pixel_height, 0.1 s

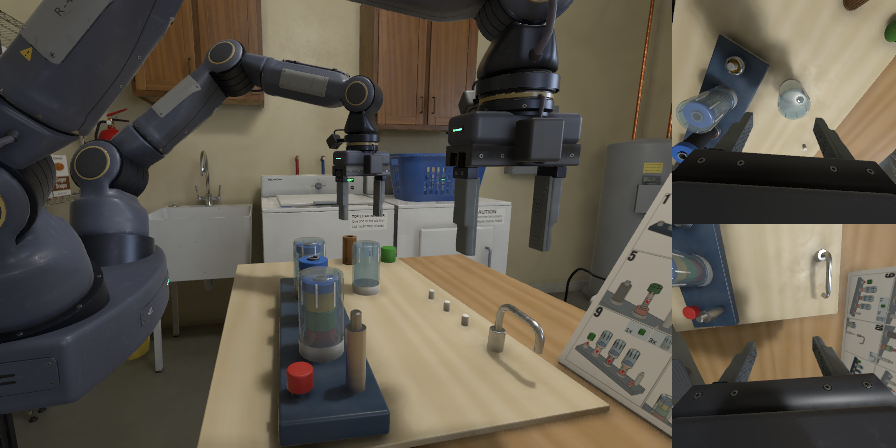R 168 77 344, 0 100 0, 98 -1 18, 72. L 51 99 705, 0 100 0, 82 0 57, 78. Base. Camera 280, 0 17 99, 100 0 0

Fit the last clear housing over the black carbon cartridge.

R503239204 L365221159500463500500 B500500500
